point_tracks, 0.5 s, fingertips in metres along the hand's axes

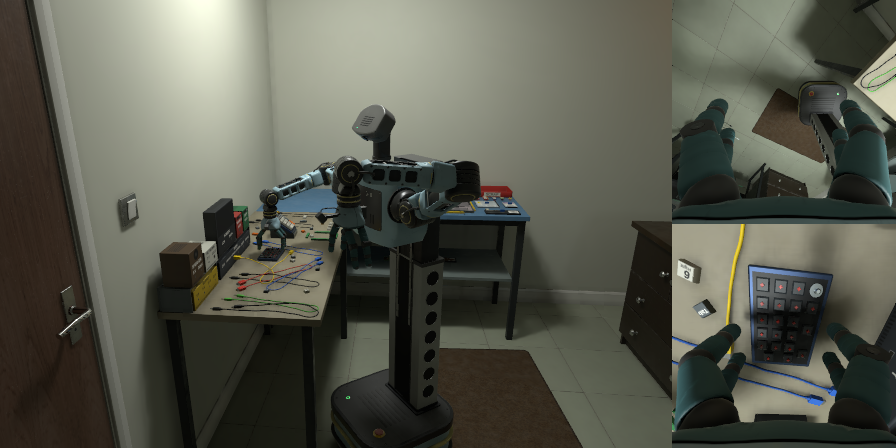R -287 96 2123, 1 95 32, -100 -1 6, 89, tips 18 -53 131, 19 52 132, -19 54 132, -19 -54 132. L 34 79 1237, 1 95 31, -46 -27 84, 112, tips 19 66 131, 19 -66 131, -19 -66 131, -19 66 131. Base. Camera 1600, -1 -95 -31
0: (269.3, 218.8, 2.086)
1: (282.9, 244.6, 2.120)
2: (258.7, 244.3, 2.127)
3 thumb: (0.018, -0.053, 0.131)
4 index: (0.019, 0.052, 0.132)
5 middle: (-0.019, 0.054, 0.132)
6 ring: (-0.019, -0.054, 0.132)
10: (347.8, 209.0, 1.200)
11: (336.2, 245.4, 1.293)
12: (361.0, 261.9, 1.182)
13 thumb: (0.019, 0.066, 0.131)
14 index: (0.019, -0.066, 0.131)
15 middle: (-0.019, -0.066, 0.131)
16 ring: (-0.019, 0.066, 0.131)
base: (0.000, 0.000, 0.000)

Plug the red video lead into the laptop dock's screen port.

0: (264.0, 222.8, 1.997)
1: (272.8, 247.6, 2.054)
2: (258.5, 251.3, 2.016)
3 thumb: (0.018, -0.030, 0.131)
4 index: (0.019, 0.032, 0.131)
5 middle: (-0.019, 0.034, 0.131)
6 ring: (-0.019, -0.034, 0.131)
10: (347.6, 209.1, 1.199)
11: (336.1, 245.6, 1.292)
12: (360.8, 262.0, 1.181)
